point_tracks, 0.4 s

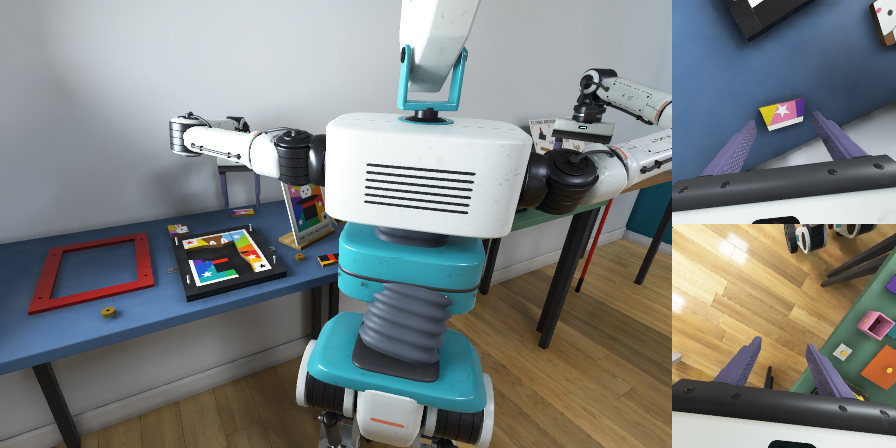R 637 -115 999, -3 91 42, -78 -28 56, 74. L -323 -72 1251, -2 91 41, -99 4 -14, 94. Base. Camera 1323, 3 -91 -42
0: (579.3, 137.7, 0.949)
1: (585.7, 185.3, 0.973)
2: (546.9, 177.8, 1.026)
10: (238.4, 168.3, 1.202)
11: (224.5, 202.5, 1.243)
12: (258.2, 201.5, 1.259)
base: (0.000, 0.000, 0.000)

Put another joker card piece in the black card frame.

0: (579.4, 137.7, 0.949)
1: (585.8, 185.3, 0.973)
2: (546.9, 177.8, 1.026)
10: (238.7, 174.2, 1.210)
11: (226.9, 208.0, 1.253)
12: (256.2, 207.0, 1.267)
